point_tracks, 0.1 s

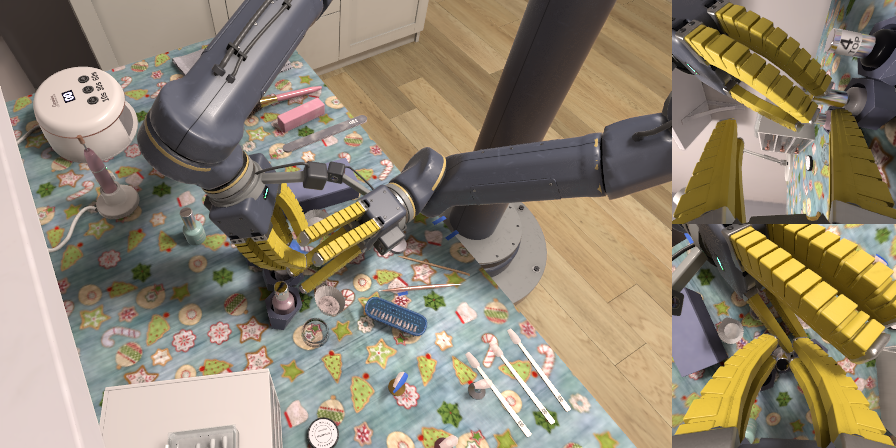R -59 38 663, 38 55 74, -12 82 -56, 17. L -46 58 624, -78 50 -38, -19 38 90, 105. Camera 646, 2 -56 -83
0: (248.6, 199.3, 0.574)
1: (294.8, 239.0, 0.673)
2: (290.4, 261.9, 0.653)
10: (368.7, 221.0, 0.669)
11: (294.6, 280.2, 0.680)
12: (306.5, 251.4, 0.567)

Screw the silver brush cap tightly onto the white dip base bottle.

0: (247.9, 199.9, 0.574)
1: (293.8, 241.5, 0.672)
2: (290.0, 260.5, 0.655)
10: (368.6, 223.2, 0.677)
11: (296.0, 282.9, 0.691)
12: (306.5, 253.1, 0.575)
